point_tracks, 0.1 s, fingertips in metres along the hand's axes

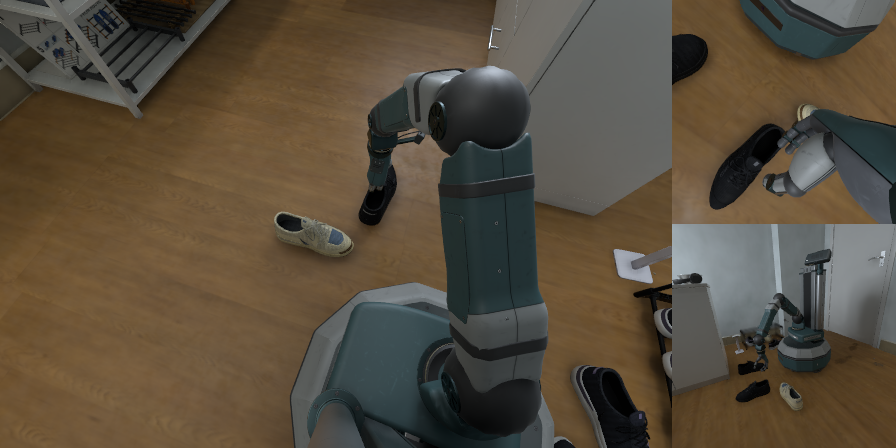R 137 -150 884, 23 -13 96, -30 93 20, 44, tips 15 17 124, 21 76 125, 4 76 125. Base. Head 20 63. Camera 948, 0 -45 -89
0: (377.7, 170.9, 0.768)
1: (384.9, 161.8, 0.878)
2: (377.7, 182.6, 0.890)
3 thumb: (0.015, 0.017, 0.124)
4 index: (0.021, 0.076, 0.125)
5 middle: (0.004, 0.076, 0.125)
base: (0.000, 0.000, 0.000)
head: (0.348, 1.099)

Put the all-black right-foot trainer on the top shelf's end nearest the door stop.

0: (376.6, 176.6, 0.808)
1: (384.2, 167.4, 0.917)
2: (377.0, 187.2, 0.930)
3 thumb: (0.015, 0.016, 0.124)
